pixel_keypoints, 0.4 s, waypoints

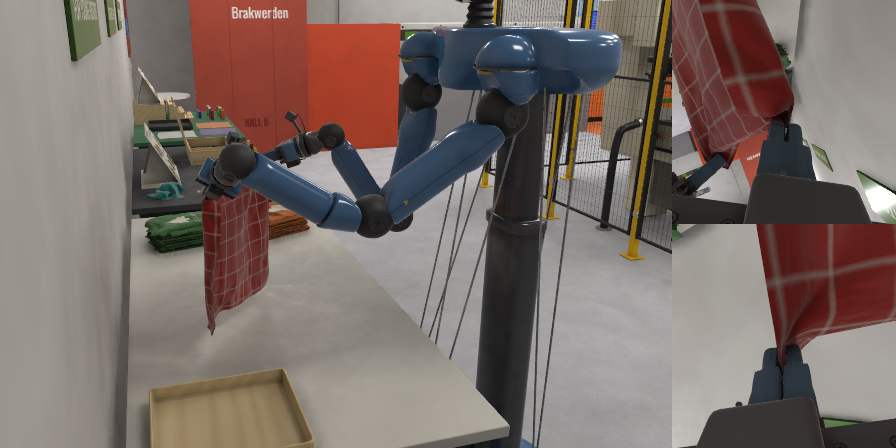R -221 -180 1783, -93 28 23, -14 31 -94, 6. L -297 -80 1479, -43 21 88, -84 -44 -30, 2. Base. Camera 800, 0 -95 -31

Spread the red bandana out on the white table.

R460385502423403504419407500 L387423504372445505377451502 B500500500
